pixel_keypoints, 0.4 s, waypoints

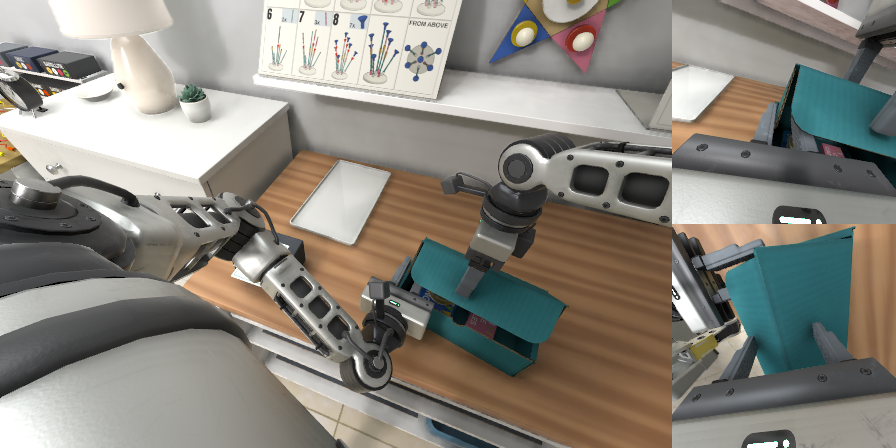R 229 80 475, -4 73 68, 56 -55 62, 77. L 149 82 532, 52 -59 62, 86 33 -40, 22. Base. Head 40 46. Camera 564, 0 -69 -72

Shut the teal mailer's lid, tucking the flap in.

R664493503625602499640543506 L549644487585574490564562490 B500500500
